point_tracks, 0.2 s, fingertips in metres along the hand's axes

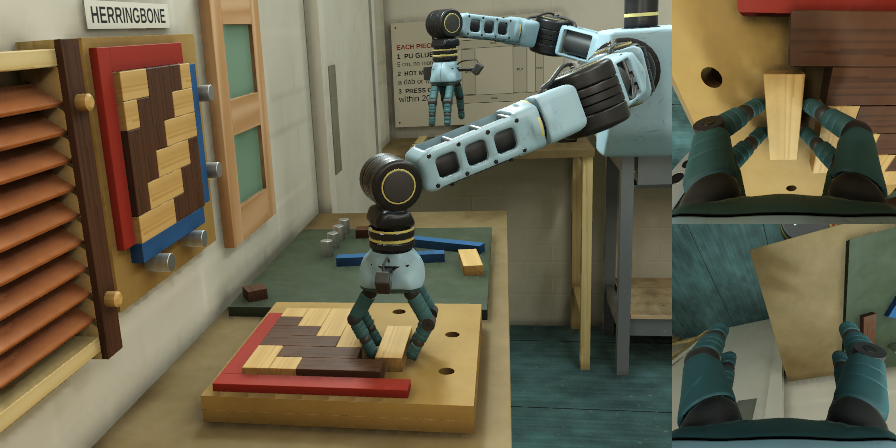R 270 -259 1845, 7 97 24, -40 25 -88, 112, tips 19 -66 131, 19 66 131, -19 66 131, -19 -66 131. L 78 160 1020, 4 97 25, -98 -2 22, 38, tips 18 27 130, 19 -27 131, -19 -27 131, -19 27 131. Base. Camera 462, -7 -97 -24
0: (444.4, 66.0, 1.816)
1: (453.3, 113.1, 1.903)
2: (438.5, 119.9, 1.787)
3 thumb: (0.019, -0.066, 0.131)
4 index: (0.019, 0.066, 0.131)
5 middle: (-0.019, 0.066, 0.131)
6 ring: (-0.019, -0.066, 0.131)
10: (391.0, 256.6, 0.990)
11: (371.7, 341.1, 1.026)
12: (414.4, 343.3, 1.014)
13 thumb: (0.018, 0.027, 0.130)
14 index: (0.019, -0.027, 0.131)
15 middle: (-0.019, -0.027, 0.131)
16 ring: (-0.019, 0.027, 0.131)
base: (0.000, 0.000, 0.000)

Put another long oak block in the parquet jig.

0: (444.7, 65.9, 1.816)
1: (453.5, 113.0, 1.903)
2: (438.7, 119.8, 1.787)
10: (408.1, 252.6, 0.984)
11: (371.0, 332.0, 1.022)
12: (415.1, 341.7, 1.013)
14 index: (0.019, -0.029, 0.131)
15 middle: (-0.019, -0.028, 0.131)
16 ring: (-0.019, 0.029, 0.131)
